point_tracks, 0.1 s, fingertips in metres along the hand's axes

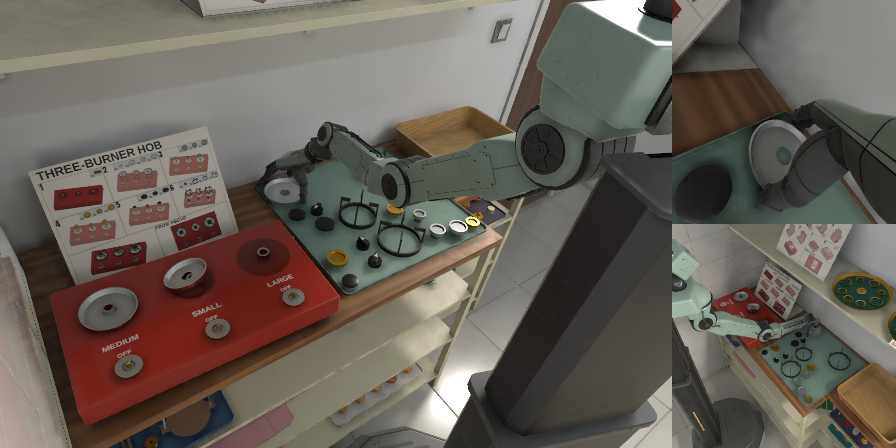R -144 -101 1452, -9 75 65, -87 -38 32, 115, tips 24 3 150, 30 151 136, 5 148 146, -13 52 67. Base. Camera 909, 9 -75 -65
0: (289.3, 157.6, 1.374)
1: (306.8, 198.4, 1.430)
2: (270.3, 182.6, 1.474)
3 thumb: (0.024, 0.003, 0.150)
4 index: (0.030, 0.151, 0.136)
5 middle: (0.005, 0.148, 0.146)
6 ring: (-0.013, 0.052, 0.067)
base: (0.000, 0.000, 0.000)

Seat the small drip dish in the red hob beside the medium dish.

0: (291.0, 152.3, 1.357)
1: (308.8, 193.9, 1.413)
2: (271.8, 178.1, 1.457)
3 thumb: (0.023, -0.004, 0.148)
4 index: (0.030, 0.152, 0.135)
5 middle: (0.005, 0.144, 0.147)
